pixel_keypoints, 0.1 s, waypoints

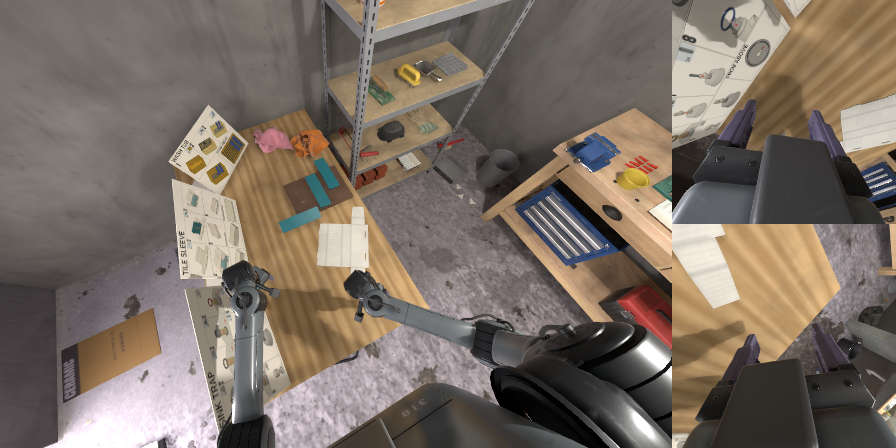R 148 268 870, 40 43 81, 91 -8 -40, 76. L -260 225 824, 0 40 91, 55 -77 34, 76. Base. Camera 1047, 0 -41 -91

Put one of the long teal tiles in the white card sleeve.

R529597499526605499551607500 L414585500434577500416612500 B500493509
